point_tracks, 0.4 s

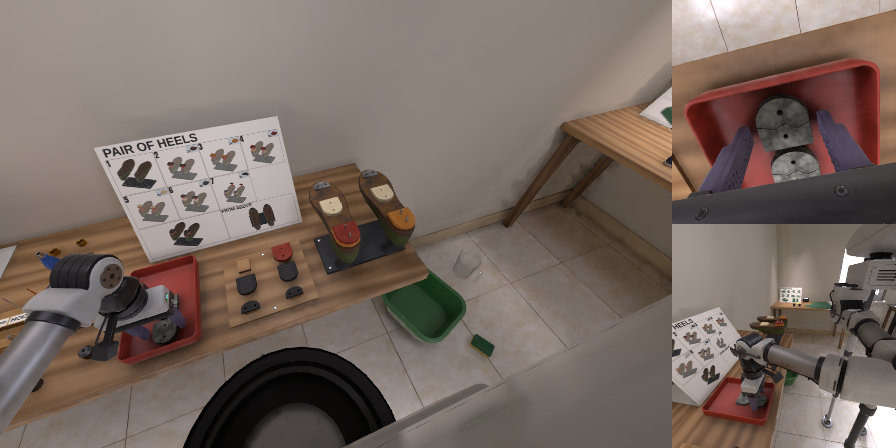R -376 224 570, 0 65 76, -94 27 -23, 63. Base. Camera 607, 0 -65 -76
0: (128.7, 303.1, 0.479)
1: (182.0, 319.7, 0.579)
2: (140.6, 333.3, 0.560)
base: (0.000, 0.000, 0.000)

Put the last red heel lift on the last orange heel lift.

0: (124.2, 299.2, 0.467)
1: (179.7, 316.7, 0.568)
2: (136.6, 330.7, 0.549)
